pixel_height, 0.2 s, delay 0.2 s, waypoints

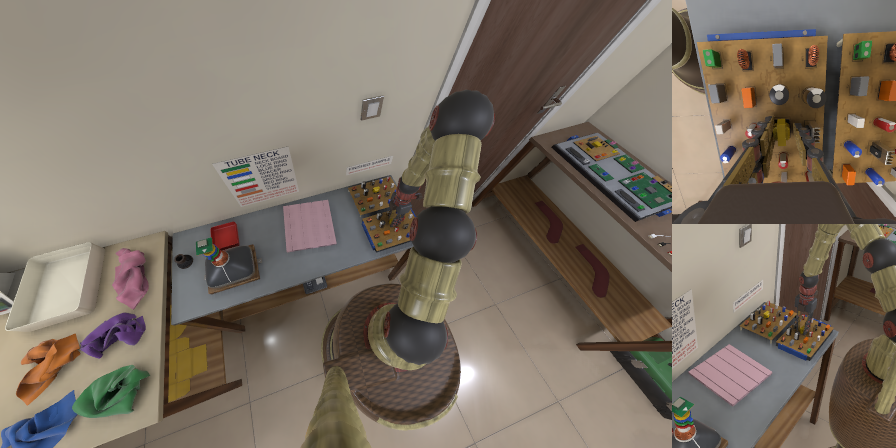R 280 953 548, 0 100 0, -32 0 95, 31. Camera 1004, 0 88 48, 100 0 0

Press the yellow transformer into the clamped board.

R392219054501500500499
